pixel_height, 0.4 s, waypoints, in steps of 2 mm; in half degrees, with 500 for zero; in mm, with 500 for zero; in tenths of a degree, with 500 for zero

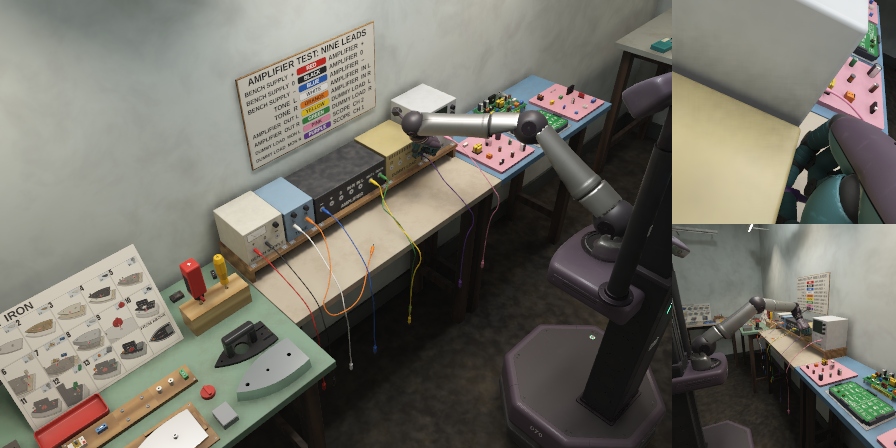R 217 1207 1745, -21 96 17, 79 7 62, 0, tips 14 37 106, 18 55 109, 6 45 63, -11 43 56, -22 41 51. Base. Camera 2113, -4 65 76, 100 6 0

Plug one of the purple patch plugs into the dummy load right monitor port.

R417154454500499500500t506518489i505479484m500500499r500500500l500500500 B500500500
